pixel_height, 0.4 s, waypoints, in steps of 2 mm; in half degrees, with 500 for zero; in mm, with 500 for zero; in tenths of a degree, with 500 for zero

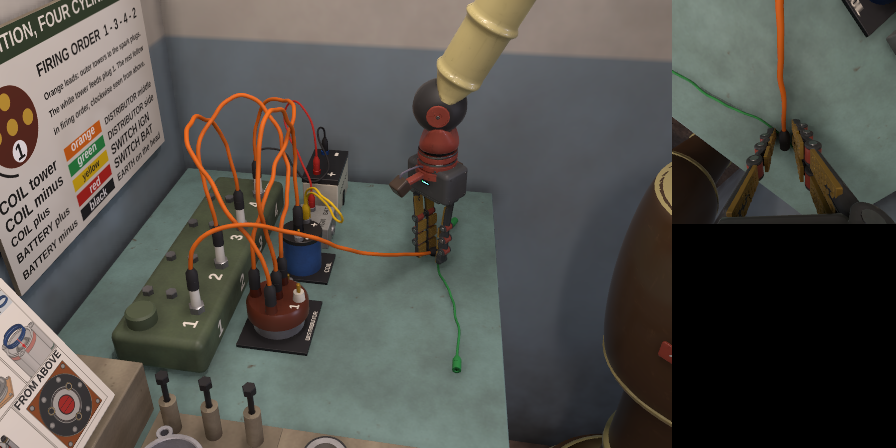R 171 646 893, 6 100 5, -62 0 78, 26. Base. Camera 1471, 0 55 83, 100 0 0

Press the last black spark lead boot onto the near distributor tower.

R432247413500500500484 B500500500
